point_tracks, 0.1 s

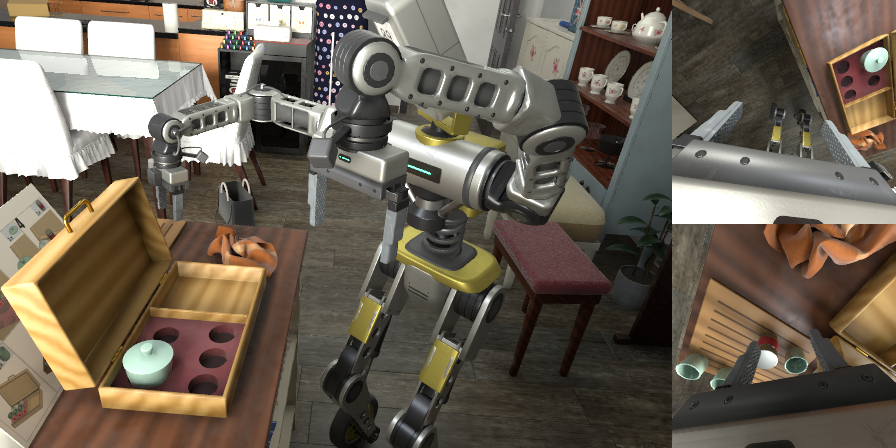R -414 -35 1247, -11 89 45, 70 39 -60, 69. L 20 11 633, -6 87 48, -73 -37 57, 110. Base. Camera 726, 6 -87 -48
0: (166.8, 163.6, 1.193)
1: (160.3, 202.3, 1.274)
2: (178.0, 215.6, 1.221)
10: (358.6, 141.4, 0.575)
11: (314.1, 213.3, 0.671)
12: (391.3, 252.4, 0.596)
base: (0.000, 0.000, 0.000)

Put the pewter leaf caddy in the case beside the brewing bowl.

0: (140.0, 162.9, 1.186)
1: (133.1, 202.9, 1.263)
2: (158.5, 213.2, 1.225)
10: (358.7, 141.7, 0.575)
11: (314.3, 213.5, 0.670)
12: (391.5, 252.7, 0.596)
